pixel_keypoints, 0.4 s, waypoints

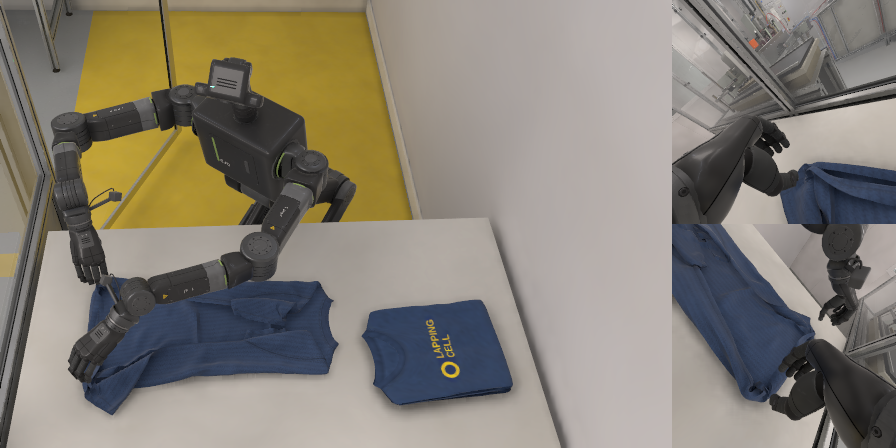R -619 120 1895, -10 62 78, 41 74 -53, 35, tips 15 21 125, 21 72 125, 4 72 125, -12 73 122, -27 74 109. L -584 336 1713, -25 75 61, 68 -31 66, 36, tips 15 -22 124, 21 -72 125, 4 -72 125, -12 -72 121, -27 -74 109. Base. Camera 2465, 8 -65 -76

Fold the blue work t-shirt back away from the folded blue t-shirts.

R257524497262554497267578497t500499500i500501500m500501500r500500500l500500500 L258657498267697500244715498t500501500i499499500m500500500r499500501l500500500 B500500500
